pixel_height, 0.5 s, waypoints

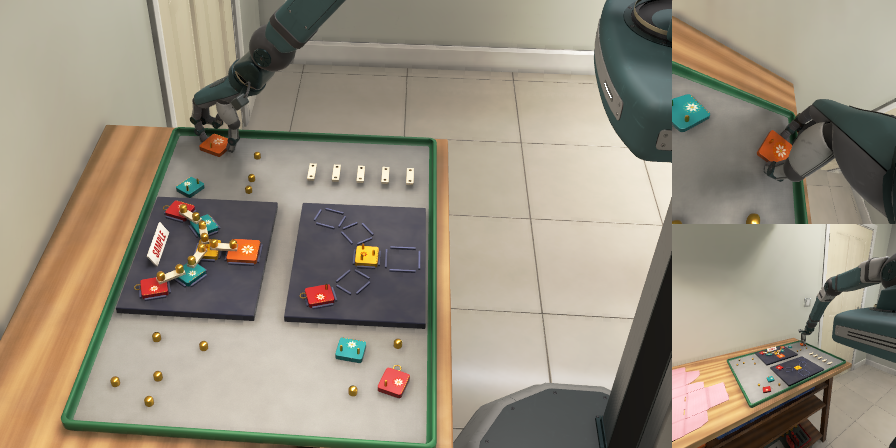R -221 923 1290, -4 100 -6, -86 0 50, 28, tips 15 17 124, 15 76 125, 6 44 74. Base. Camera 945, -1 66 75, 100 1 0

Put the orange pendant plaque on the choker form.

R215141021483528514484t501505499i501495499m500500495
